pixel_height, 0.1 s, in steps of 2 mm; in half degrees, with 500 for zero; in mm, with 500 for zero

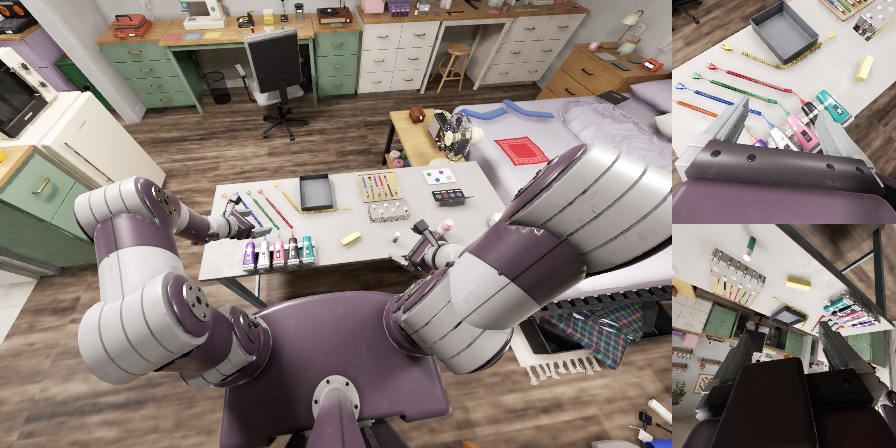R 201 587 294, -31 74 60, -65 30 -70, 94. L -275 669 420, 36 73 58, 78 11 -62, 94. Camera 1675, 0 85 52, 100 0 0

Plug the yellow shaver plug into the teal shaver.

R402246533500500500500 L259224492500500500500
